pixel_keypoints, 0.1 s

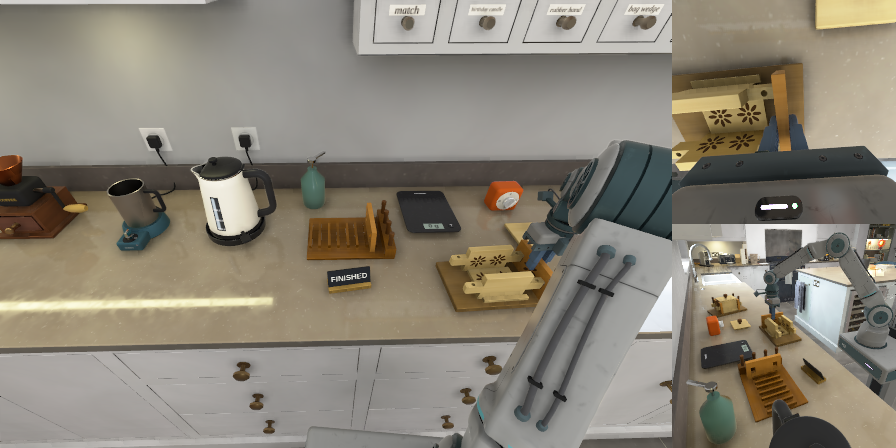R 493 98 723, 0 75 66, 100 -5 6, 14. Base. Camera 623, 0 -76 -65

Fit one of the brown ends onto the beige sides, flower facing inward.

R722505500693559501701558500 B500500500
